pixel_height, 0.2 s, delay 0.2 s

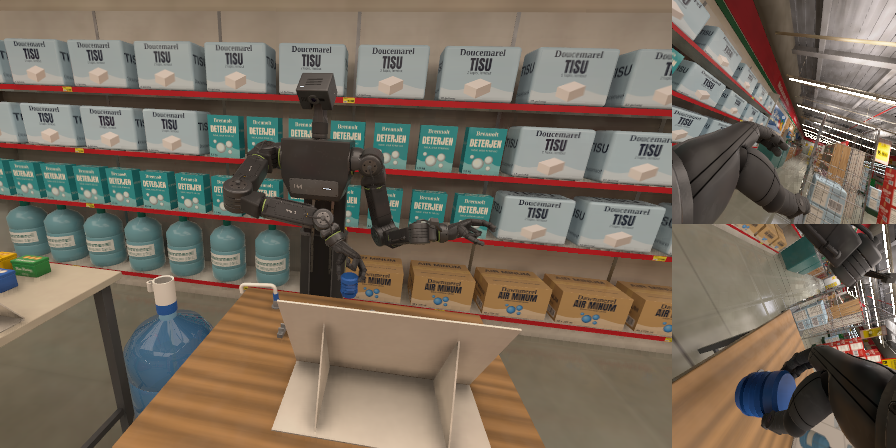R 64 460 892, -4 91 -42, 100 0 -8, 48, tips 13 11 105, 20 70 105, 5 71 105, -9 35 47, -18 35 43. L 480 303 909, 72 17 -67, -65 47 -59, 60, tips 13 -3 105, 20 -76 105, 6 -76 106, -8 -34 55, -17 -32 50. Base. Camera 574, 1 30 95, 100 -5 0

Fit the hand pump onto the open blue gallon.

R319264168500500500485t504544483i498476495m499476493r500500500l500500500 L485234271500500500501t500500500i500500500m500501500r500500500l500499500 B500500500
